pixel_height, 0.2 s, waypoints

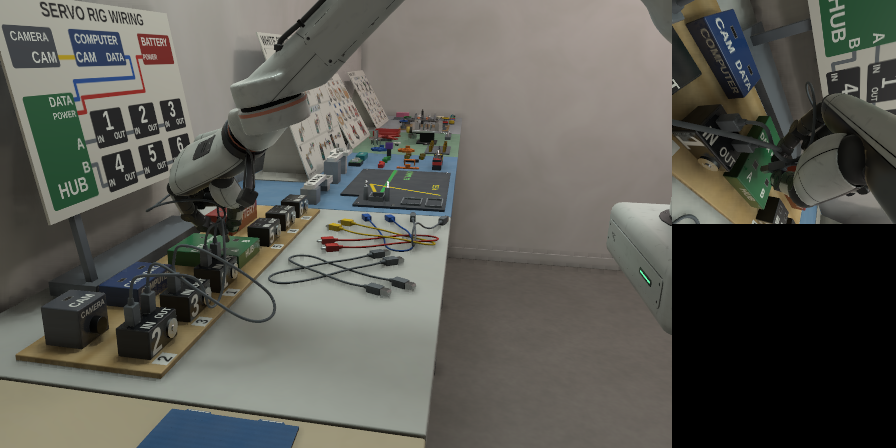R -180 265 917, 14 77 63, -98 -1 22, 0, tips 20 57 176, 31 82 177, 8 53 98, -14 52 85, -30 52 79. Base. Camera 344, 0 28 96, 100 -1 0

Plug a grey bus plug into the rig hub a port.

R224224076502507509500t504513496i499488496m500500500r500499501l501500500 B500500500
